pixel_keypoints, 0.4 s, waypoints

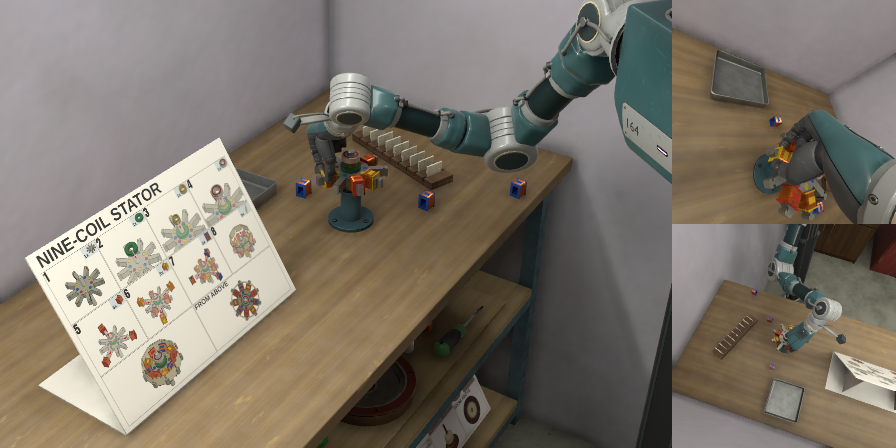R -21 -98 1835, 5 82 57, -40 -50 77, 9, tips 16 29 124, 15 62 125, 6 45 63, -10 43 56, -22 42 51. Base. Camera 1858, -1 -83 -55

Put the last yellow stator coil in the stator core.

R485336500491424501486416499t500499500i500501500m500500500r500500500l500500500 B500500500
